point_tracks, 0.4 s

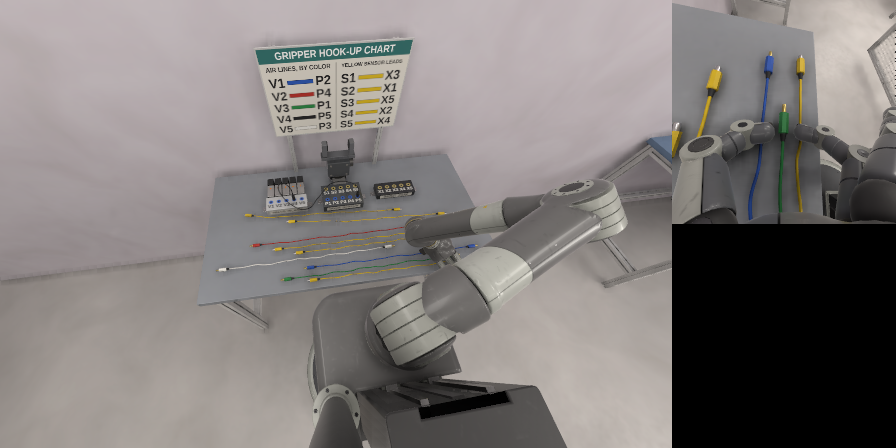R 465 125 978, 69 36 63, 15 77 -61, 23, tips 0 -24 157, 30 124 157, 0 23 161, -30 125 156. Base. Camera 1762, 0 -52 -86
0: (437.6, 245.0, 0.903)
1: (448.0, 249.6, 0.991)
2: (452.7, 258.7, 0.965)
3: (0.000, -0.024, 0.157)
4: (0.030, 0.124, 0.157)
5: (0.000, 0.023, 0.161)
6: (-0.030, 0.125, 0.156)
base: (0.000, 0.000, 0.000)

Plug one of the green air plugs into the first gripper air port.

0: (437.4, 245.4, 0.905)
1: (448.3, 251.1, 0.990)
2: (452.0, 258.3, 0.969)
3: (0.000, -0.021, 0.158)
5: (0.000, 0.016, 0.160)
6: (-0.030, 0.124, 0.157)
